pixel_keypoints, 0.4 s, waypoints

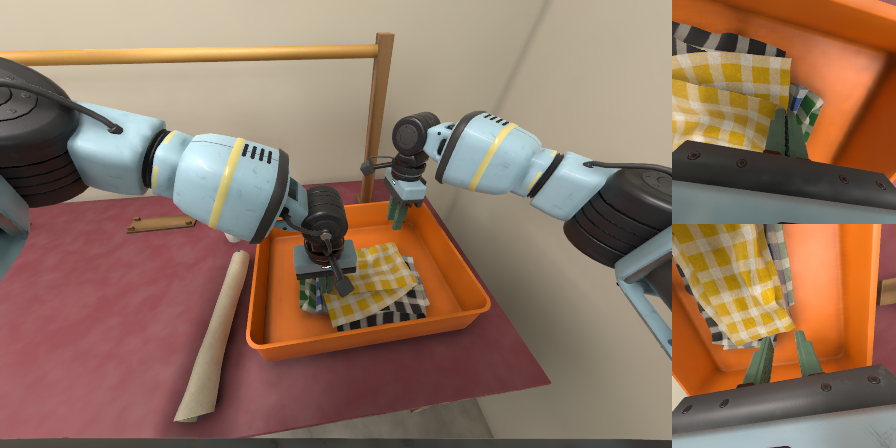R 145 -10 557, -4 78 62, -15 -62 77, 29. L -21 136 488, 0 72 70, -99 11 -11, 2. Base. Head 0 45. Camera 1317, 0 -71 -70

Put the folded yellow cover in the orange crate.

L491543435489598446496596445
